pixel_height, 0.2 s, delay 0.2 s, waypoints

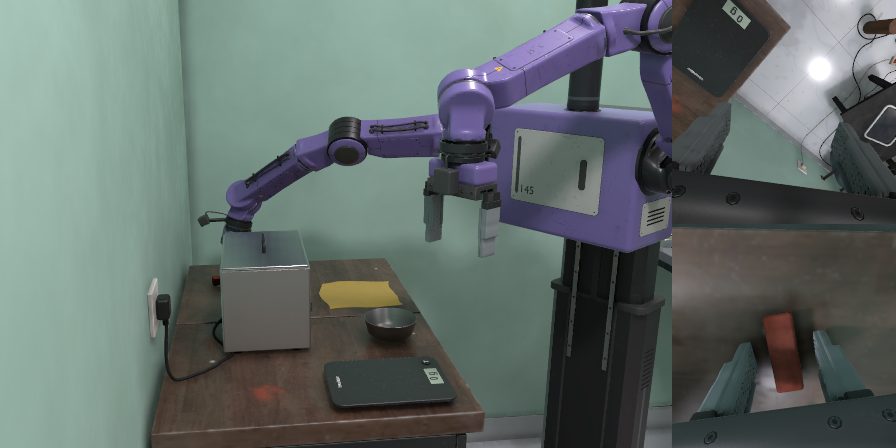R -284 601 1738, -24 97 -9, -34 0 94, 54. L 187 301 1033, 0 100 0, 64 0 -77, 94. Base. Camera 622, 0 26 97, 100 0 0

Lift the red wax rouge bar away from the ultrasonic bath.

R225275020500500500477 L458239321 B500500500
